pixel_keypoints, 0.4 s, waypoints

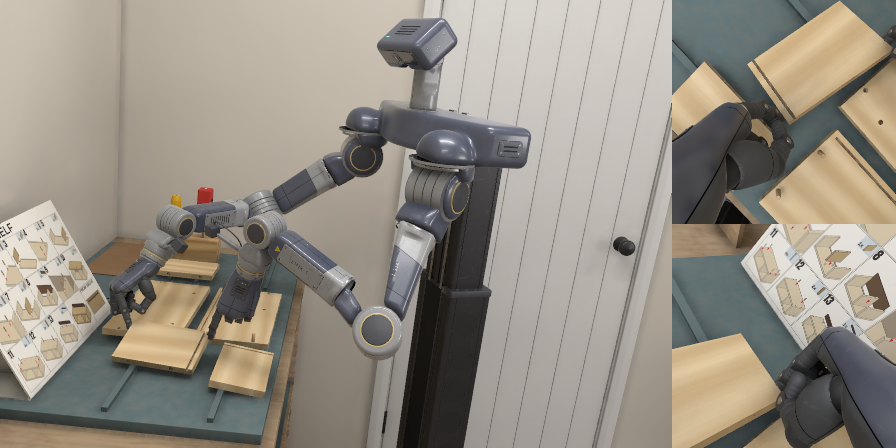R -439 212 1395, 3 99 12, -85 9 -53, 0, tips 21 44 80, 17 53 126, 6 44 75, -10 40 66, -22 39 60. L -232 192 1401, -19 46 87, 34 -79 50, 0, tips 33 -78 95, 27 -111 120, 5 -40 64, -10 -38 59, -22 -37 54. Base. Camera 678, 10 -96 -25

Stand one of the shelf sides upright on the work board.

R292539485303620492293622492t500500500i502485495m500500500r500500500l500499501 L395577486395598490391610491t500500500i508500500m500500500r500500500l500500501 B500500500
